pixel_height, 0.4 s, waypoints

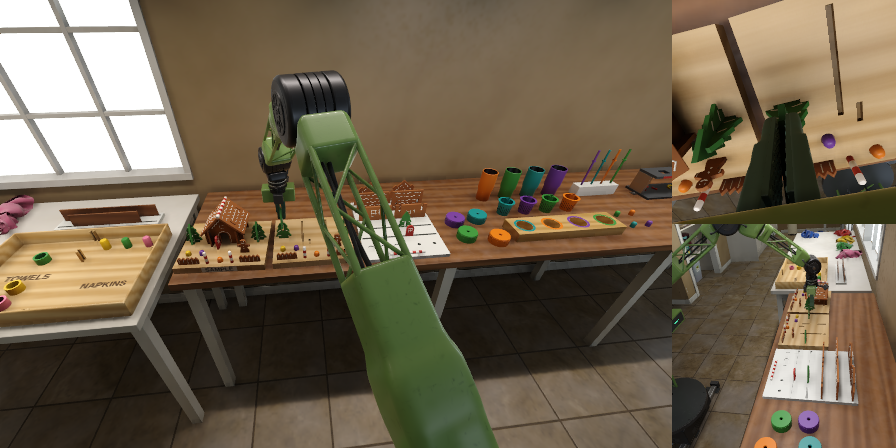R -201 668 931, 0 100 0, 99 0 11, 6. Base. Camera 757, 0 60 80, 100 0 0

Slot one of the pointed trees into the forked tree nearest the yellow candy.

R282224061500500500494 B500500500
